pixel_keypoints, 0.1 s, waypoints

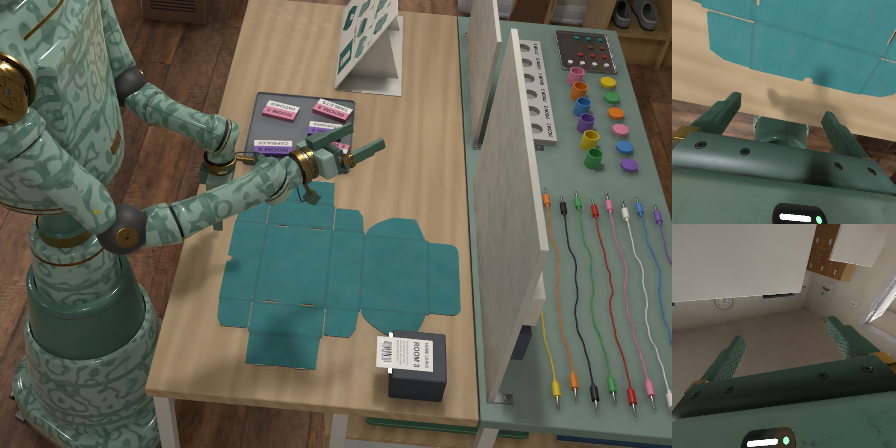R 52 -172 1664, 84 -44 33, -49 -34 80, 110. L -256 -40 1903, -6 69 72, -7 72 -70, 110. Base. Camera 1476, 6 -69 -72

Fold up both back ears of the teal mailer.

R478393503540348523498363519 L385414500 B500500500
